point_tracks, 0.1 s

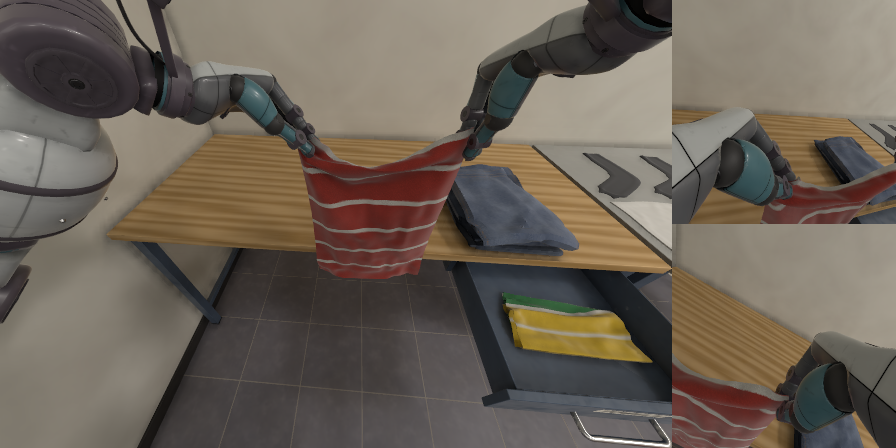R 208 -121 349, -9 65 76, 8 -75 65, 0, tips 19 53 153, 32 63 155, 7 62 153. L -49 -133 368, 70 51 49, -8 75 -66, 0, tips 19 -52 154, 29 -64 155, 5 -64 155. Base. Head 5 45. Camera 1329, 0 -71 -71
0: (524.3, 50.6, 0.258)
1: (470.5, 148.7, 0.343)
2: (466.5, 142.0, 0.356)
3: (0.019, 0.053, 0.153)
4: (0.032, 0.063, 0.155)
5: (0.007, 0.062, 0.153)
10: (238.3, 81.9, 0.309)
11: (304.2, 145.0, 0.361)
12: (306.3, 138.9, 0.374)
13: (0.019, -0.052, 0.154)
14: (0.029, -0.064, 0.155)
15: (0.005, -0.064, 0.155)
base: (0.000, 0.000, 0.000)
head: (0.087, 0.785)

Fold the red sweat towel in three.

0: (521.2, 57.0, 0.263)
1: (468.8, 152.4, 0.347)
2: (464.9, 145.5, 0.360)
3: (0.025, 0.083, 0.140)
4: (0.028, 0.041, 0.145)
5: (0.007, 0.055, 0.150)
10: (239.4, 86.0, 0.312)
11: (304.5, 148.0, 0.365)
12: (306.6, 141.7, 0.378)
13: (0.025, -0.084, 0.140)
14: (0.029, -0.043, 0.146)
15: (0.006, -0.054, 0.150)
